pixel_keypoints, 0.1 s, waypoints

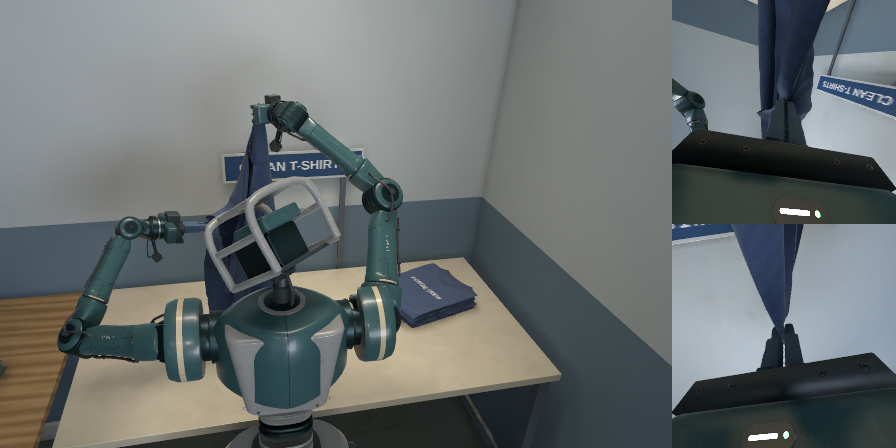R -213 -320 1446, -52 -27 81, -85 21 -48, 5. L -384 8 1509, 83 -3 55, -51 -42 75, 2. Base. Camera 2045, 3 -89 -46

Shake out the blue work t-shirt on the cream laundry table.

R456339526438334522433334525 L324491479366488479367491483 B500500501
